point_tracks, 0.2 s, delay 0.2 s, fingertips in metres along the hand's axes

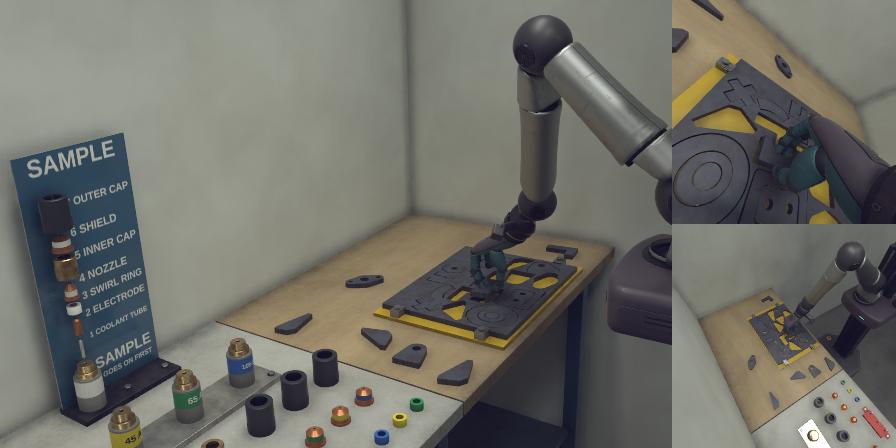R 339 134 1613, 10 94 33, -69 -17 70, 16, tips 14 29 124, 24 59 125, 6 60 126, -10 43 56, -22 42 51. Base. Camera 723, -6 -94 -33
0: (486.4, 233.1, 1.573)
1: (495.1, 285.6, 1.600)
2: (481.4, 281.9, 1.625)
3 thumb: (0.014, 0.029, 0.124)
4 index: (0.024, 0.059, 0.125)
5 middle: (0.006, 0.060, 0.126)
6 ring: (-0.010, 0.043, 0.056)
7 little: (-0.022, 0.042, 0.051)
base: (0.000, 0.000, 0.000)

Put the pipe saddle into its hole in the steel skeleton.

0: (486.4, 236.2, 1.575)
1: (491.9, 287.6, 1.608)
2: (484.0, 285.4, 1.623)
3 thumb: (0.016, 0.055, 0.115)
4 index: (0.022, 0.046, 0.121)
5 middle: (0.005, 0.048, 0.120)
6 ring: (-0.011, 0.043, 0.056)
